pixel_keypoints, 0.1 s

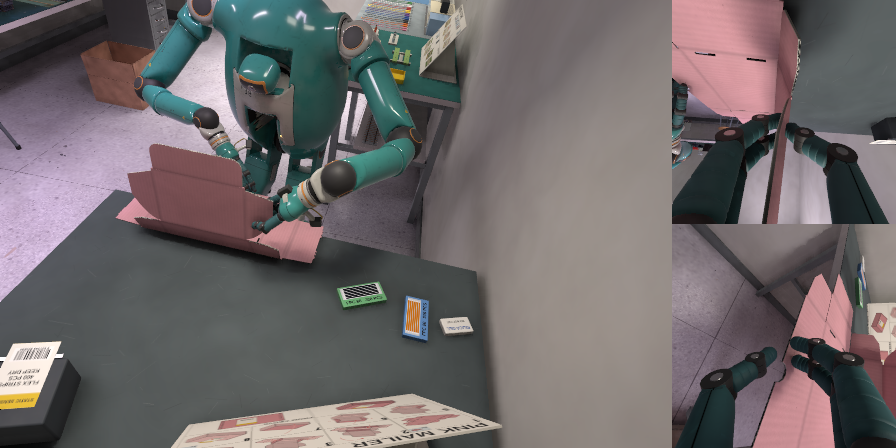R -261 -103 1160, 50 86 11, 32 -7 -95, 14, tips 0 -16 145, 12 15 147, -12 15 147. L -179 -4 895, -79 37 49, -14 67 -73, 0, tips 0 8 145, 12 -6 146, -12 -5 146. Base. Camera 1558, 12 -72 -68

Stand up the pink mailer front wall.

R391394501412448504413446497t500499501i500500500m500499500 L458468494420505495421494494t500475486i500527482m500523487 B500500500
